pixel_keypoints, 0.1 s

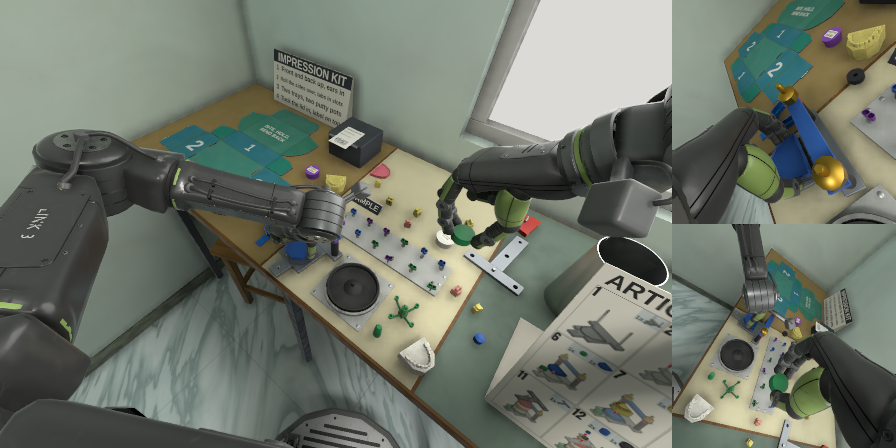R 160 8 367, -1 64 77, -65 -58 48, 20, tips 14 28 124, 23 62 125, 6 63 125, -11 43 56, -22 41 51. L -77 43 639, 0 63 78, 65 59 -48, 53, tips 15 -13 125, 24 -82 125, 7 -80 125, -10 -42 56, -22 -42 51. Base. Camera 562, 0 -64 -77

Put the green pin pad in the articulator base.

R671388500636518510618499490t501512497i499495498m500494498r500500500l500500500 L457475504472543510456518498t501488499i499507499m500506499r500500500l500500500 B500500500
